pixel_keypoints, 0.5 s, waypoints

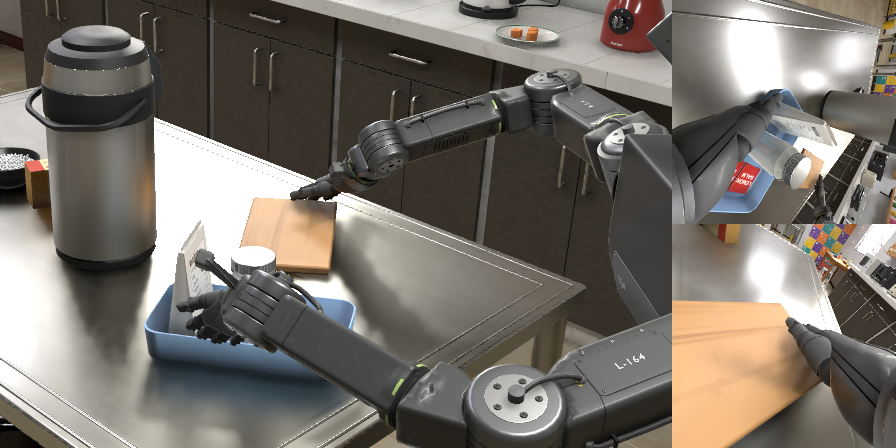R -28 2 1864, -24 92 30, -54 -38 75, 25, tips 47 87 62, 23 121 81, 4 129 85, -15 121 83, -33 103 72. L -132 64 1340, 4 -52 85, 53 -71 -46, 25, tips 47 -87 62, 22 -120 81, 3 -129 86, -15 -122 82, -34 -104 71. Camera 786, 5 -91 -42

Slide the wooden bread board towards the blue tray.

R501430460490538462477524460i500499501m500499501r500501498l499502497 L381664500t500500500i501500500m500500500r499501500l500499499
